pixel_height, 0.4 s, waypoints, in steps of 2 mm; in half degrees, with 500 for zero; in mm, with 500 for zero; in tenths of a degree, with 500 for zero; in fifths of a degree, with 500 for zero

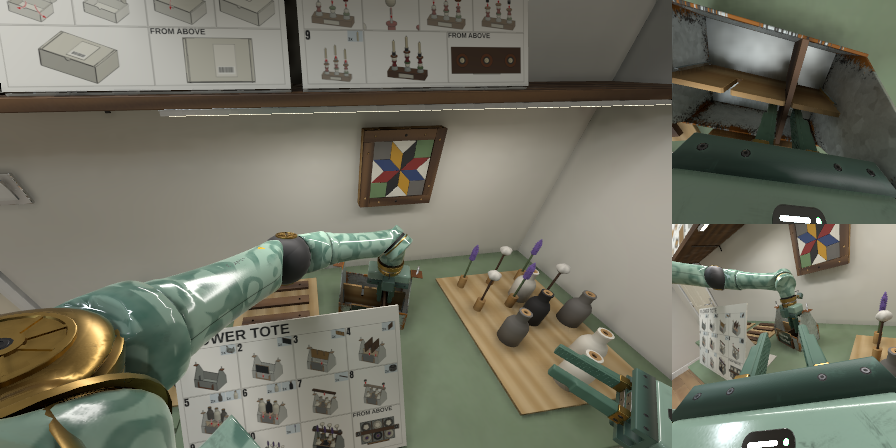R 378 414 197, -68 0 74, 74 2 68, 40. L 145 581 467, 0 100 -1, 98 0 -20, 20. Base. Head 35 34. Camera 1460, 0 56 83, 100 0 0

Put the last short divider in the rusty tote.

R562362523 L374291457500490500500 B500500500 E499500
